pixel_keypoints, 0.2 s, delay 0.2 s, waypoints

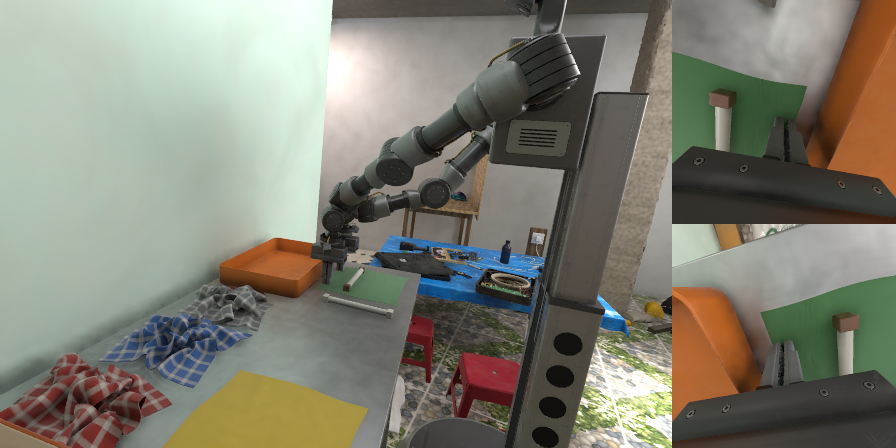R 17 159 1327, -8 97 21, 94 15 -29, 4. L -29 186 1189, -8 97 22, -95 -14 29, 4. Base. Camera 452, 8 -97 -21

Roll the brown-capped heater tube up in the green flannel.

R506514499499560500509563498 L493528499486579500495581498 B500500500
